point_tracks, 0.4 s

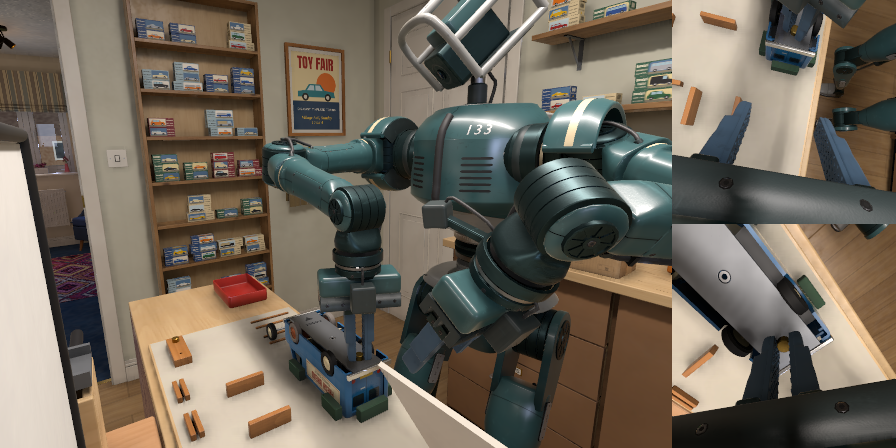R 34 183 550, 3 98 21, 99 -5 11, 11. L 112 138 417, -30 71 64, 84 -12 53, 60. Base. Camera 390, -2 -98 -21
0: (357.0, 270.4, 0.524)
1: (347.5, 349.8, 0.548)
2: (368.7, 348.0, 0.551)
10: (499.4, 281.2, 0.340)
11: (461.0, 337.9, 0.438)
12: (410.0, 359.6, 0.395)
base: (0.000, 0.000, 0.000)

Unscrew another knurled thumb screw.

0: (357.1, 270.4, 0.524)
1: (342.3, 349.7, 0.549)
2: (374.2, 348.2, 0.550)
10: (499.3, 281.2, 0.340)
11: (460.9, 337.9, 0.438)
12: (409.9, 359.6, 0.395)
